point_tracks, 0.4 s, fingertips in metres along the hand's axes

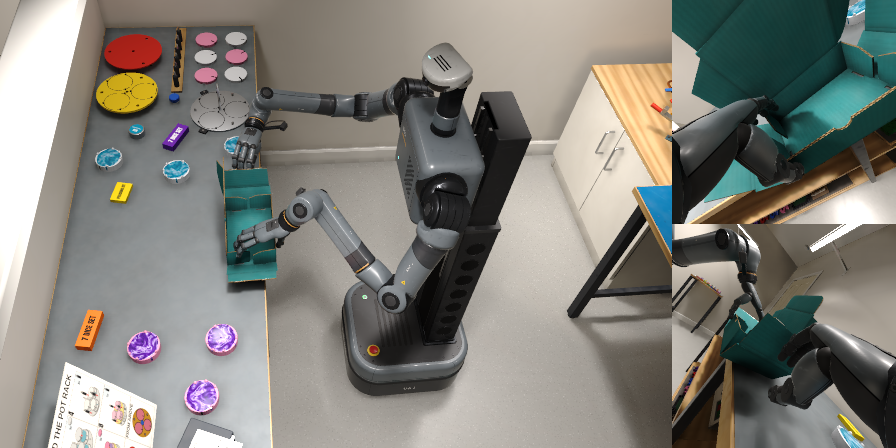R -282 -175 2011, -19 97 17, -12 15 -98, 41, tips 17 18 123, 26 75 125, 6 76 124, -15 76 121. L -202 65 1841, -8 62 78, 99 -5 14, 96, tips 22 -13 123, 32 -129 108, 6 -134 107, -20 -130 105. Base. Camera 2408, 5 -62 -79
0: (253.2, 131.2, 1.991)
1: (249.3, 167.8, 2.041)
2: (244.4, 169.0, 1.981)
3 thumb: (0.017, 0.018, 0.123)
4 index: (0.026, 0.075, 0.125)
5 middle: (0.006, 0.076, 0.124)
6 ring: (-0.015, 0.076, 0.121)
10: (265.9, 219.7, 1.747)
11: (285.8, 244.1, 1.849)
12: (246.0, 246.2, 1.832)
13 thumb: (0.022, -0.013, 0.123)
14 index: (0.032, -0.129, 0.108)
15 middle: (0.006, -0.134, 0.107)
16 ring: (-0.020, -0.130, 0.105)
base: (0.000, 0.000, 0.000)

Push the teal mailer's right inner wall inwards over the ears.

0: (248.8, 137.6, 1.942)
1: (247.7, 174.2, 2.000)
2: (244.5, 177.3, 1.940)
3 thumb: (0.016, 0.018, 0.123)
4 index: (0.026, 0.074, 0.125)
10: (262.3, 223.9, 1.757)
11: (284.1, 246.7, 1.856)
12: (248.0, 250.4, 1.848)
13 thumb: (0.022, -0.015, 0.123)
14 index: (0.032, -0.128, 0.108)
15 middle: (0.006, -0.122, 0.114)
